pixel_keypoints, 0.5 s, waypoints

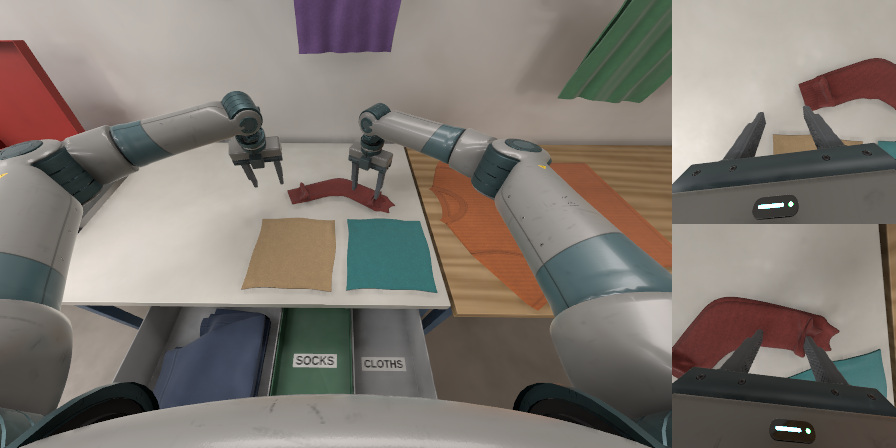R 107 -121 825, 0 62 78, 86 40 -32, 77. L -219 -139 742, -5 40 92, 98 -14 11, 71. Base. Head 0 51. Camera 794, 0 -62 -79

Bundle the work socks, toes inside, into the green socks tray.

R531416526517448522540463523 L422398500 B500500500
